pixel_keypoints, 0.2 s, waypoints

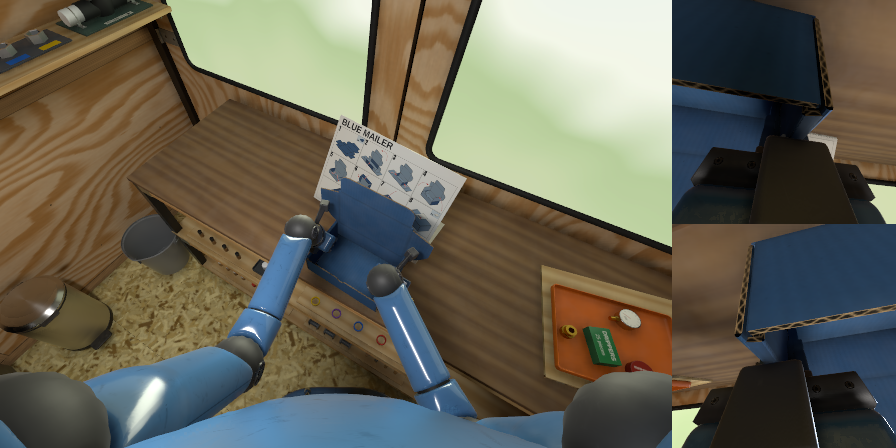R 165 161 877, 27 17 95, -82 -47 32, 13. L -25 53 950, 27 17 95, -82 -47 32, 13. Base. Head 0 56. Camera 860, 0 -56 -83

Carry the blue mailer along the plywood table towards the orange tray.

R551584518559586517552580514 L478518515488523512493529515 B500500500
